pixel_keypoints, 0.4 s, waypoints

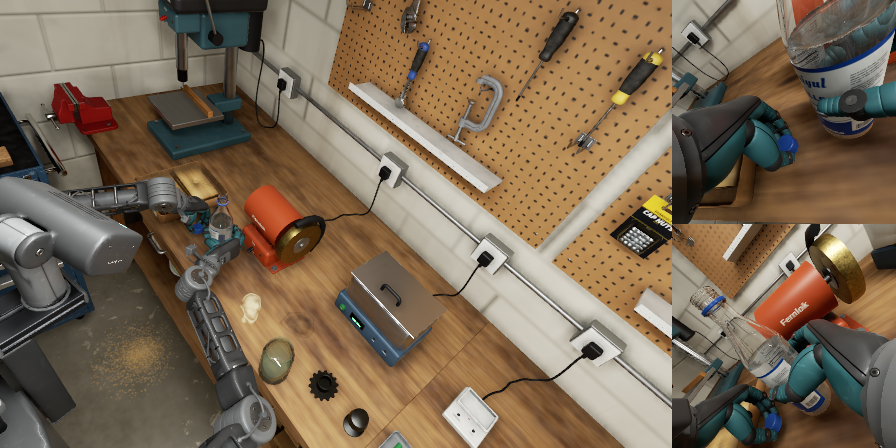R -338 17 1142, -42 -55 72, 89 -12 43, 56, tips 14 12 125, 20 82 125, 3 84 125, -13 84 122. L -435 10 1217, -25 68 69, -51 51 -69, 22, tips 15 -30 124, 24 -68 126, 5 -65 125, -10 -43 56. Base. Camera 1002, 24 -67 -70

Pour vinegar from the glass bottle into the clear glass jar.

R413545430389513441411506435t505546485i500474495m501485497r501493499 L361435457359485463364476456t504471488i496521493m501513495r499500500 B500500500
